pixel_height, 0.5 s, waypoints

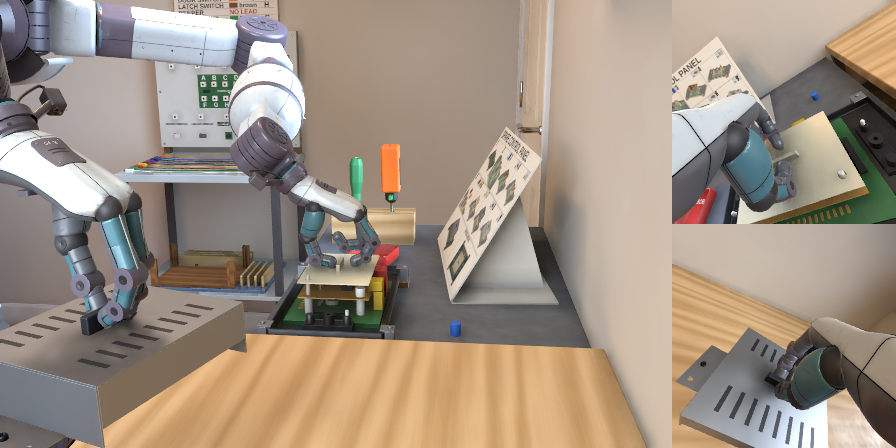R -223 245 671, 6 100 -2, 87 -7 -49, 4, tips 22 49 153, 33 73 154, 10 74 154. L 5 405 1265, 10 99 0, -99 10 4, 10, tips 24 -37 133, 26 -80 135, 9 -55 93. Base. Camera 448, -1 25 97, 100 2 0

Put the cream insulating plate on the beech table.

R103301203500500500496t505529487i497483493m498487494 L342266041500500500493t500495501i501505501m500500500 B500500500
